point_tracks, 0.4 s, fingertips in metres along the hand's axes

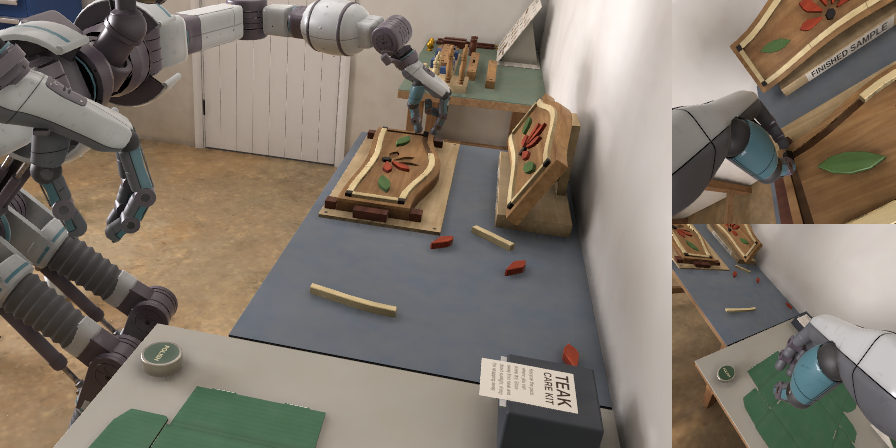R -258 -4 741, -6 89 44, 97 -5 23, 19, tips 21 39 153, 33 78 155, 9 78 155. L 238 -255 1807, -6 89 46, -98 -14 15, 8, tips 22 -38 154, 24 -78 155, 9 -55 83. Camera 609, 6 -90 -44
0: (83.7, 111.0, 0.688)
1: (75.5, 219.7, 0.736)
2: (113.3, 218.1, 0.745)
3 thumb: (0.021, 0.039, 0.153)
4 index: (0.033, 0.078, 0.155)
5 middle: (0.009, 0.078, 0.155)
10: (431.4, 80.9, 1.752)
11: (420.6, 125.3, 1.809)
12: (431.2, 126.5, 1.805)
13 thumb: (0.022, -0.038, 0.154)
14 index: (0.024, -0.078, 0.155)
15 middle: (0.009, -0.055, 0.083)

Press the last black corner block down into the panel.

0: (83.7, 111.0, 0.688)
1: (75.4, 219.7, 0.736)
2: (113.4, 218.1, 0.745)
4 index: (0.034, 0.077, 0.154)
5 middle: (0.009, 0.077, 0.154)
10: (433.5, 81.2, 1.751)
11: (422.8, 125.6, 1.807)
12: (433.1, 126.8, 1.804)
13 thumb: (0.021, -0.038, 0.154)
14 index: (0.023, -0.078, 0.155)
15 middle: (0.009, -0.052, 0.090)
